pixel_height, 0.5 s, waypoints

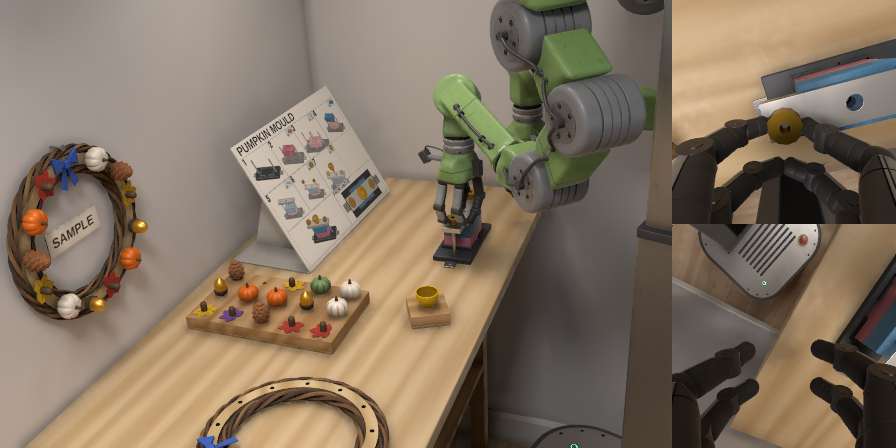R 336 713 1552, 0 100 0, -100 0 -10, 46, tips 18 -31 147, 18 31 147, -18 31 146, -18 -31 147. L 182 723 1445, 0 100 0, 65 0 76, 22, tips 19 19 146, 18 -19 146, -18 -5 142, -18 6 142. Base. Camera 818, -4 44 90, 100 9 0

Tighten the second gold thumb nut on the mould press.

R526185106500500500501t500500500i500500500m500500500r500500500 L455220095500573500505t500502500i500497500m500497500r500503500 B500500500
